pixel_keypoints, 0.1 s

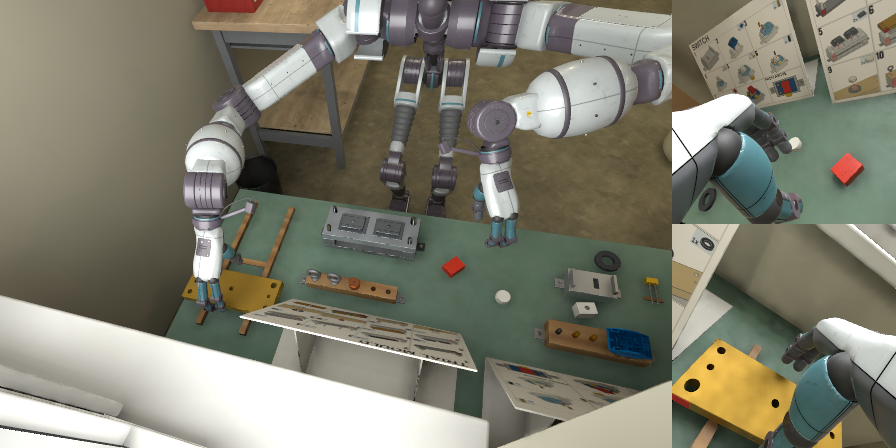R -274 147 975, 12 57 81, -26 81 -53, 110, tips 21 -7 153, 34 123 154, 10 123 155. L 355 7 907, 11 56 82, -28 -77 57, 54, tips 21 -20 153, 34 -95 154, 9 -95 155. Base. Camera 925, -11 -56 -82

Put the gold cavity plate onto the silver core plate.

R374550500401554498382618502t500501500m500499500 L660456500640483502658524498t500508501i497490502m499512494 B500500500
